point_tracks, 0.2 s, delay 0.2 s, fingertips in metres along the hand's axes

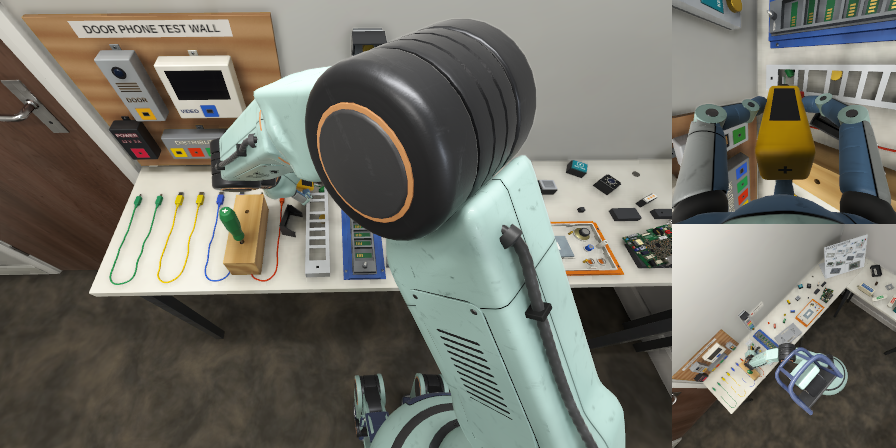R -89 -101 704, 26 -4 96, -40 90 15, 41, tips 0 -29 145, 26 15 146, -23 13 145. Base. Camera 682, 0 -52 -85
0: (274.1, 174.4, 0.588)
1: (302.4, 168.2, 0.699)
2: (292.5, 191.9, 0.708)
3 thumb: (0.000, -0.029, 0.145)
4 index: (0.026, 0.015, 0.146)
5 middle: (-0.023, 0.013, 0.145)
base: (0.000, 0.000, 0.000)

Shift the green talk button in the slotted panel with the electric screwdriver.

0: (286.1, 140.3, 0.584)
1: (307.5, 156.4, 0.702)
2: (296.6, 172.3, 0.698)
3 thumb: (0.001, 0.001, 0.129)
4 index: (-0.008, -0.013, 0.119)
5 middle: (-0.001, -0.002, 0.133)
